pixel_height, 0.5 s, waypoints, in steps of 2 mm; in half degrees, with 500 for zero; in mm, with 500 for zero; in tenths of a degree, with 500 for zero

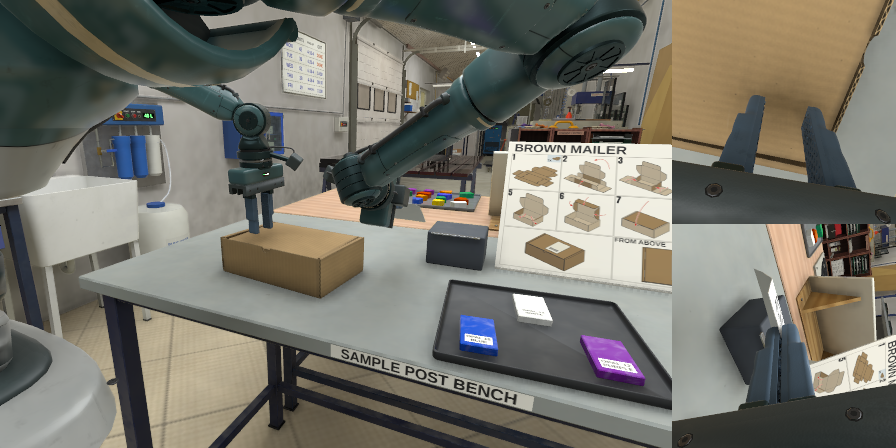R 119 141 721, 43 31 85, 16 -95 27, 0. L -153 196 751, 2 100 4, -53 5 -85, 30. Base. Camera 1157, 0 25 97, 100 0 0

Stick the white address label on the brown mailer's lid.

R334200509500505500500 L274216485499500501482
